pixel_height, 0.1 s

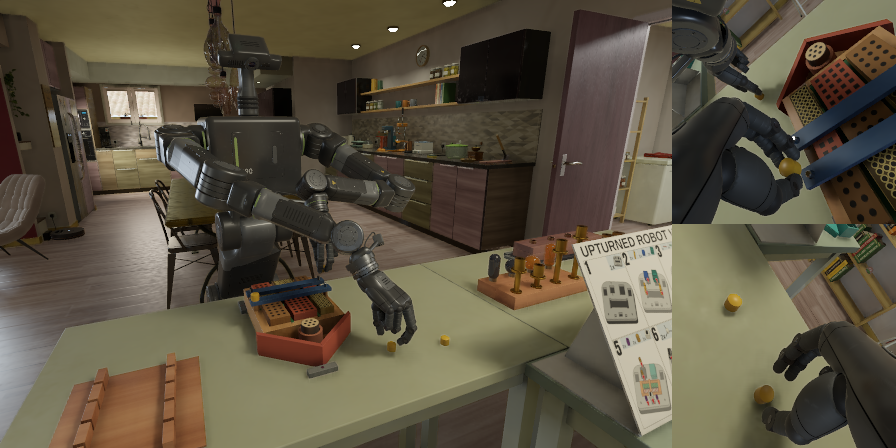R 113 421 676, 0 100 -1, 80 0 -60, 35, tips 15 22 125, 24 72 125, 7 72 125, -10 40 66, -21 39 60. L -41 347 875, 0 100 0, -40 0 92, 11, tips 15 -31 124, 24 -57 125, 6 -57 125, -10 -42 56, -22 -41 51. Base. Camera 462, 0 26 97, 100 1 0

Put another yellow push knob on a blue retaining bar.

R391332040500500500500t500500500i500500501r500500499l500500499 L318267112500499500489t501490497i499506498m500506498r500500501l500500500 B500500500
